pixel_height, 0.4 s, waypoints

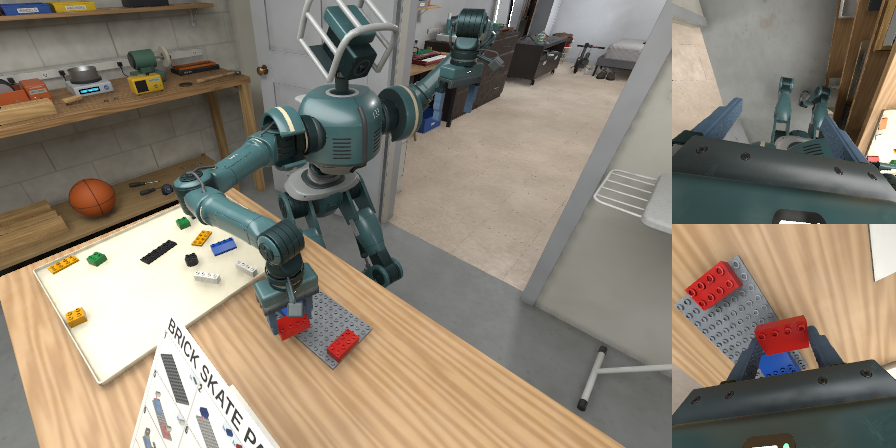R -94 565 426, -1 100 1, -86 0 -51, 63. L 320 305 918, 0 100 0, -85 0 -52, 110. Base. Camera 626, 0 60 80, 100 0 0

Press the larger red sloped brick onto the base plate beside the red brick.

R323323045500470500490 L452111321 B500500500
